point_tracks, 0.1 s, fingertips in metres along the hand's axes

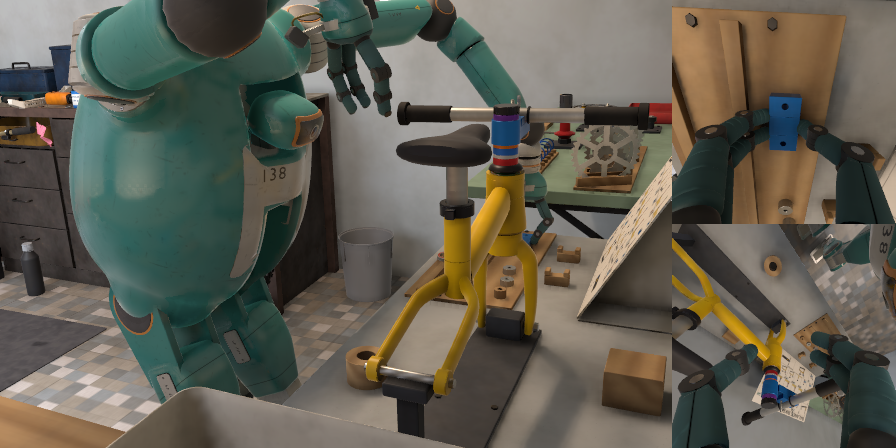R 46 -166 962, 30 87 39, -44 -24 87, 58, tips 0 -38 145, 12 37 147, -12 37 147. L 405 28 1518, 5 96 29, 89 9 -46, 26, tips 0 22 145, 12 -21 146, -12 -21 146. Base. Camera 522, -6 -95 -30
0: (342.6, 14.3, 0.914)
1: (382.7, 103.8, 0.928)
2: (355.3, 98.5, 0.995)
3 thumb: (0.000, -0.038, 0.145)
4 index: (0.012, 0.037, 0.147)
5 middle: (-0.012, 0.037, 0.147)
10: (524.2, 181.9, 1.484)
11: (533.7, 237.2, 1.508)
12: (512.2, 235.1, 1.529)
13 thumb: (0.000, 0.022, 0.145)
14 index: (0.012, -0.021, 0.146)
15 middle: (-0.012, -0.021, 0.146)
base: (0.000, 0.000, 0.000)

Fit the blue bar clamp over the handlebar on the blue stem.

0: (342.6, 14.3, 0.914)
1: (382.6, 103.8, 0.928)
2: (355.4, 98.5, 0.995)
3 thumb: (0.000, -0.037, 0.145)
10: (524.3, 176.4, 1.480)
11: (530.3, 231.5, 1.508)
12: (515.7, 230.2, 1.522)
13 thumb: (0.000, -0.003, 0.134)
14 index: (0.012, -0.001, 0.139)
15 middle: (-0.012, -0.001, 0.139)
